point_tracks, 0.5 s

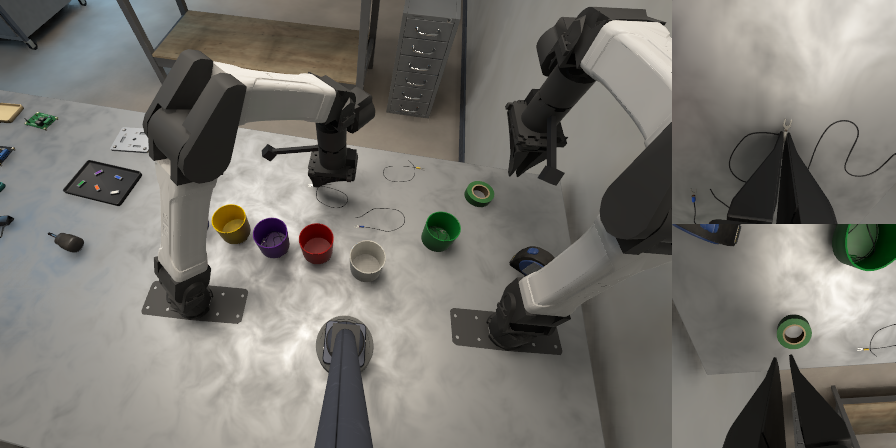R 345 -102 614, 1 41 91, -100 -7 4, 12. L -47 -97 757, 3 49 87, 14 -87 48, 3. Camera 628, 0 -50 -87
0: (553.1, 127.3, 0.505)
1: (523.5, 170.5, 0.614)
2: (506.4, 169.5, 0.615)
10: (310.1, 146.9, 0.652)
11: (315.7, 178.2, 0.763)
12: (314.1, 186.1, 0.751)

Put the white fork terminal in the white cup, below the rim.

0: (552.9, 126.9, 0.506)
1: (523.8, 170.1, 0.614)
2: (506.6, 169.1, 0.616)
10: (294.8, 119.7, 0.559)
11: (312.5, 158.2, 0.668)
12: (313.6, 165.7, 0.659)
